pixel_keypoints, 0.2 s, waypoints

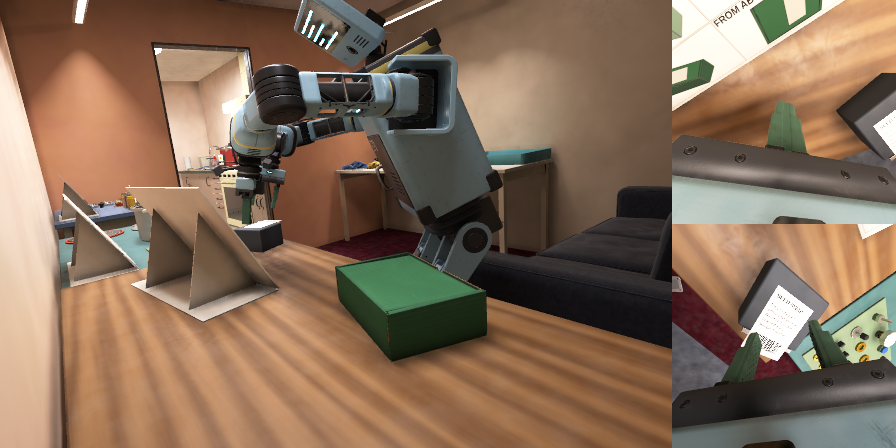R -246 -70 1294, -19 97 13, -93 -14 -34, 58. L -255 -12 1091, -10 98 19, -5 -20 98, 0. Base. Camera 321, -11 -97 -21

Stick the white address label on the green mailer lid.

R440418517439472513421465511 L412429500410491504409493496 B500500500
